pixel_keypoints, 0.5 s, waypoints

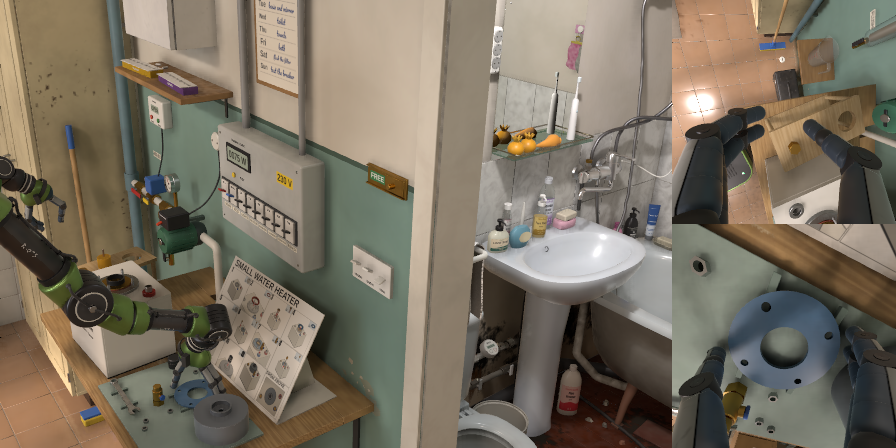R -363 437 1949, -1 92 40, 91 17 -39, 126, tips 0 -76 146, 12 74 147, -12 74 147. L -873 -7 2276, 10 73 68, 91 -34 23, 42, tips 0 30 146, 12 -28 146, -12 -29 147. Base. Camera 1207, 1 -92 -40

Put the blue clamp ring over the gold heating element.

R358689500341737499383757502t500512500i500488500m500488500 L201451500226490500203501499t500500499i500500500m500500500 B500500500
